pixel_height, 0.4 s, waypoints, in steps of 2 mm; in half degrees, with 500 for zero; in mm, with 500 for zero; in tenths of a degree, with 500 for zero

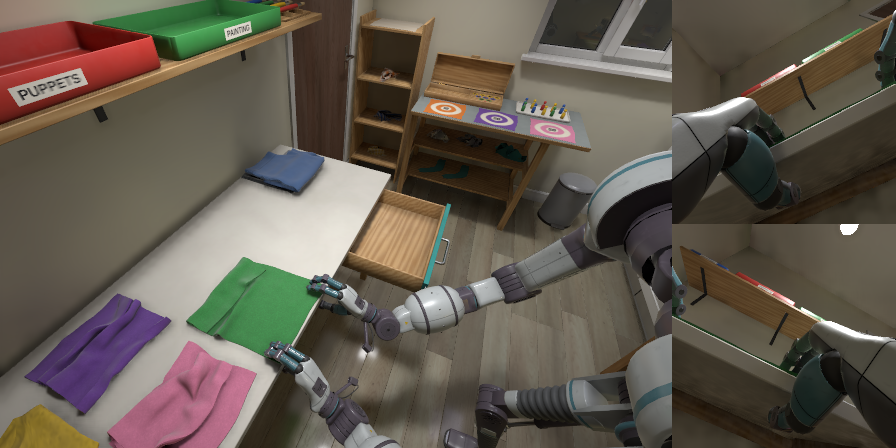R -34 860 588, -94 16 30, -14 -99 8, 56, tips 21 20 153, 30 97 155, 6 97 154. L -129 867 387, -85 17 50, 16 98 -6, 57, tips 22 -19 153, 30 -96 155, 6 -97 154. Base. Camera 1649, 3 68 73, 100 -4 0

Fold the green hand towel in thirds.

R314295390500500500501t500500500i500500500 L277356389500500500501t500500500i500499500m500499500
